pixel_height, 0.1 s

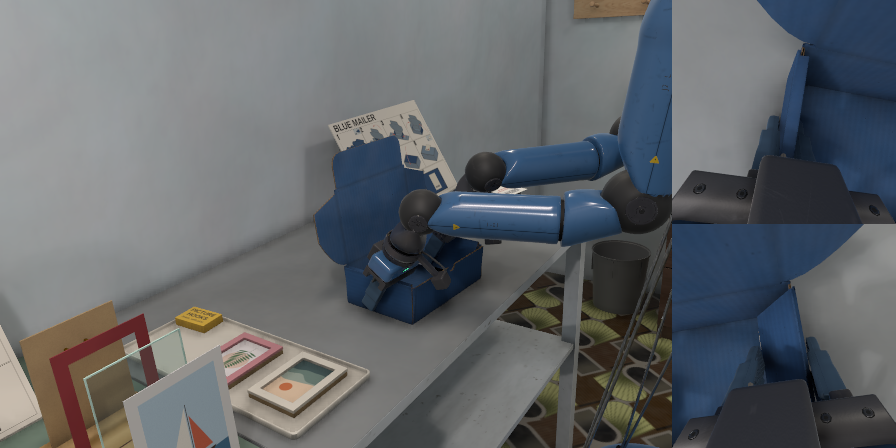R 176 489 1174, -36 85 39, 68 -4 73, 49. L 33 511 1016, -38 86 34, 68 1 73, 14. Base. Camera 535, -3 33 94, 100 8 0

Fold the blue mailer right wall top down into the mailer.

R434257033499500501498 L373303014502501501497 B500500500
